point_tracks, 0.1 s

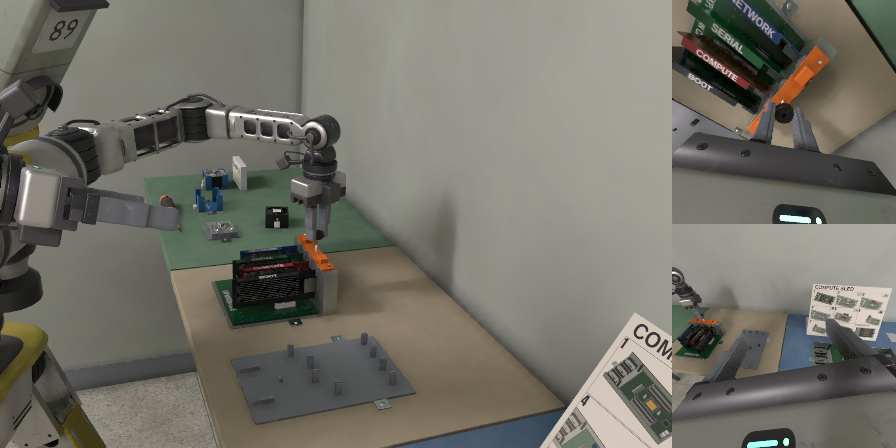R -190 -13 666, 84 14 53, 52 13 -85, 110. L -38 17 1354, -4 92 38, 69 -25 68, 24. Base. Camera 665, 5 -93 -38
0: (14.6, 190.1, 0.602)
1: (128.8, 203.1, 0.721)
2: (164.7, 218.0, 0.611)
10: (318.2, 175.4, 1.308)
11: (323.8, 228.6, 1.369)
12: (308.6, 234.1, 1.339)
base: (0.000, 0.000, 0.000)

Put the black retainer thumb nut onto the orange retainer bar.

0: (14.6, 190.0, 0.602)
1: (128.8, 203.0, 0.721)
2: (164.6, 217.9, 0.611)
10: (318.1, 179.1, 1.311)
11: (319.4, 233.5, 1.363)
12: (312.6, 236.2, 1.349)
